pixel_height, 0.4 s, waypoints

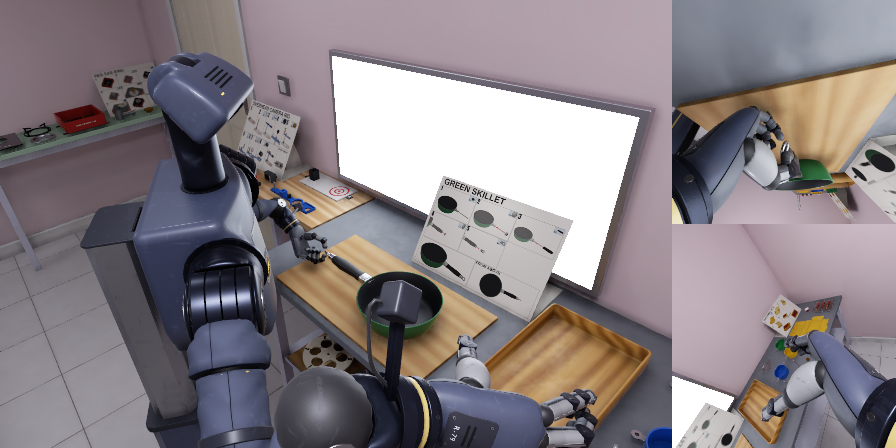R 156 379 315, 50 38 78, 80 12 -58, 96, tips 15 -12 123, 21 106 124, 4 106 125, -13 107 122, -28 104 102. L -90 883 1254, 88 11 -45, 19 -97 14, 9, tips 17 -30 106, 17 -65 108, 6 -44 74, -10 -40 66, -22 -39 59. Camera 949, -4 53 85, 100 7 0

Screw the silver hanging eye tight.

R521371570500500500500 L329253063459474575501t500501500i500500500m500500500r500500500l501500500
